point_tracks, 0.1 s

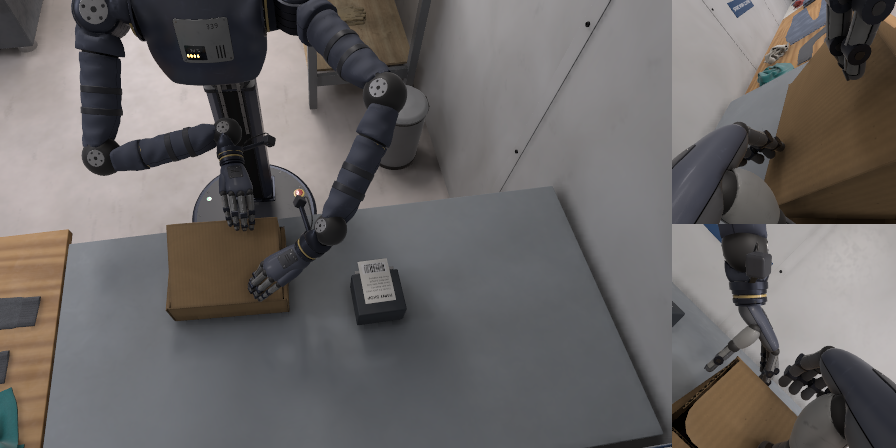R -218 -11 1184, 3 92 38, 30 36 -89, 59, tips 15 9 124, 21 83 125, 4 83 125, -13 83 121, -27 86 109. L -154 130 1178, -24 50 83, 84 -32 43, 93, tips 15 7 125, 21 -101 126, 4 -101 125, -13 -102 122, -28 -101 104. Base. Camera 1196, 3 -49 -87
0: (240.5, 171.2, 1.138)
1: (243.6, 213.1, 1.219)
2: (247.9, 224.4, 1.149)
3: (0.015, 0.009, 0.124)
4: (0.021, 0.083, 0.125)
5: (0.004, 0.083, 0.125)
6: (-0.013, 0.083, 0.121)
7: (-0.027, 0.086, 0.109)
10: (278.7, 254.5, 1.078)
11: (292.2, 268.1, 1.202)
12: (250.4, 285.3, 1.153)
13: (0.015, 0.007, 0.125)
14: (0.021, -0.101, 0.126)
15: (0.004, -0.101, 0.125)
16: (-0.013, -0.102, 0.122)
17: (-0.028, -0.101, 0.104)
base: (0.000, 0.000, 0.000)

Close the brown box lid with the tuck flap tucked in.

0: (241.3, 173.8, 1.150)
1: (244.7, 217.9, 1.218)
2: (247.9, 225.6, 1.159)
3: (0.015, 0.013, 0.124)
10: (278.9, 255.2, 1.081)
11: (292.3, 268.7, 1.205)
12: (251.5, 285.4, 1.158)
14: (0.022, -0.095, 0.127)
16: (-0.013, -0.101, 0.122)
17: (-0.027, -0.101, 0.104)
